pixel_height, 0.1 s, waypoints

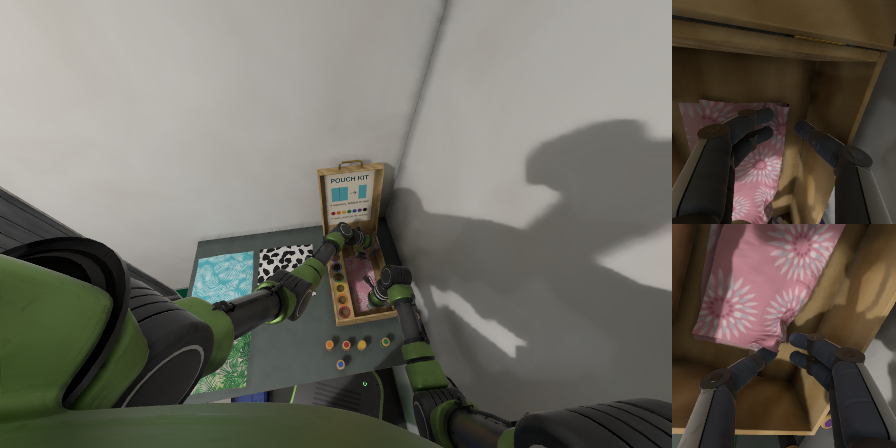R 172 924 287, 16 96 22, 75 -26 61, 12, tips 0 -16 145, 12 14 146, -12 13 146. L 144 927 487, 27 96 4, 95 -28 14, 22, tips 0 20 145, 12 -19 147, -12 -19 147. Base. Camera 974, 0 82 58, 100 0 0

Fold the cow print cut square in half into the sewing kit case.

R379297062501500499509t500496501i500505500m500506500 L369252059500500498501t500500500i500500500m500500500 B500500500
